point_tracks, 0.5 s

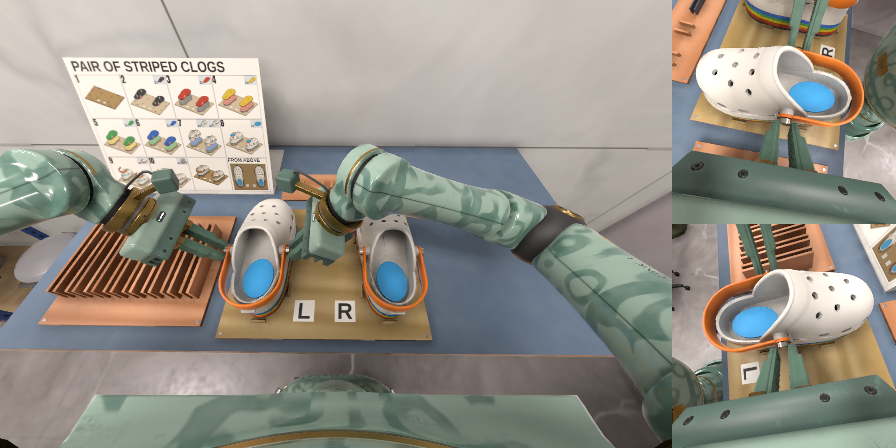R -74 47 415, -58 47 67, 0 -82 58, 13. L -216 48 413, 57 47 67, 0 82 -58, 13. Base. Head 0 55. Camera 458, 0 -57 -82
0: (331.8, 216.6, 0.335)
1: (294.1, 256.4, 0.405)
2: (296.0, 240.8, 0.424)
10: (142.8, 216.9, 0.332)
11: (214.8, 256.9, 0.403)
12: (220.2, 241.1, 0.422)
base: (0.000, 0.000, 0.000)
head: (0.001, 0.960)

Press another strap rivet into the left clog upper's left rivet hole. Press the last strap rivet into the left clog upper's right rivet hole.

0: (325.2, 216.2, 0.337)
1: (288.9, 255.1, 0.408)
2: (290.8, 241.1, 0.425)
10: (150.7, 217.4, 0.333)
11: (221.5, 256.5, 0.405)
12: (226.2, 242.1, 0.422)
